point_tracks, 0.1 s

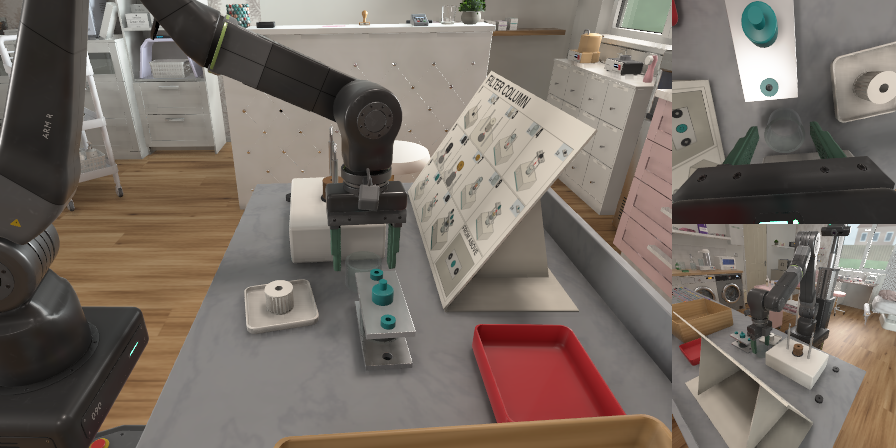R 43 55 683, 1 89 46, -100 4 -5, 72. Base. Camera 413, -2 -88 -47
0: (364.8, 186.7, 0.627)
1: (393.2, 257.9, 0.685)
2: (333.3, 260.6, 0.680)
base: (0.000, 0.000, 0.000)

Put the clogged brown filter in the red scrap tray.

0: (365.2, 160.0, 0.610)
1: (394.3, 235.4, 0.668)
2: (332.8, 238.0, 0.663)
